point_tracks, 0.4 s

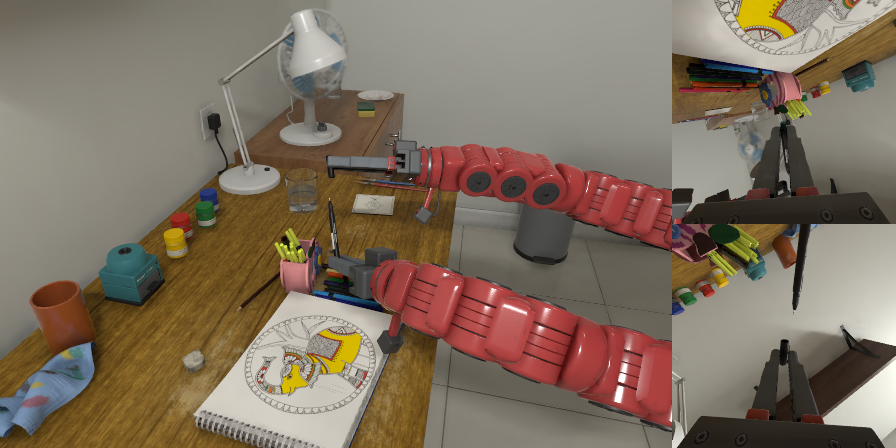R -2 -101 805, -100 -4 -2, 3 -9 -100, 12. L 7 61 776, -48 -13 87, -88 8 -47, 9. Camera 578, -2 -86 -50
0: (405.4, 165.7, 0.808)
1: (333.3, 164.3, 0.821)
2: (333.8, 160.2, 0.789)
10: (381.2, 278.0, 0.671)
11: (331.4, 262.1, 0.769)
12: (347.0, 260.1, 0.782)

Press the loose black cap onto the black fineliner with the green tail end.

0: (404.5, 174.0, 0.804)
1: (332.2, 168.8, 0.808)
2: (332.8, 166.5, 0.788)
10: (380.2, 272.1, 0.674)
11: (333.1, 255.4, 0.774)
12: (344.0, 254.3, 0.783)
